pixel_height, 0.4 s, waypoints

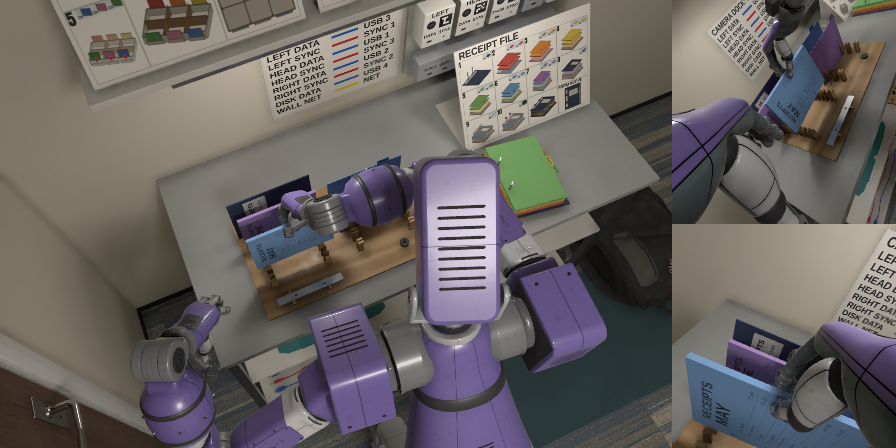R -155 1217 632, -24 96 -10, -39 0 92, 2, tips 15 40 123, 23 57 125, 6 57 124, -10 42 56. L -284 1131 343, 0 100 0, -23 0 -97, 96, tips 15 12 123, 21 -106 124, 4 -106 125, -13 -107 122. Base. Camera 1432, -3 89 46, 100 4 0

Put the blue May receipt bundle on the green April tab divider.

R282202325500527499498t503522490i498488495m499490495r500500500 L214335301 B500500500
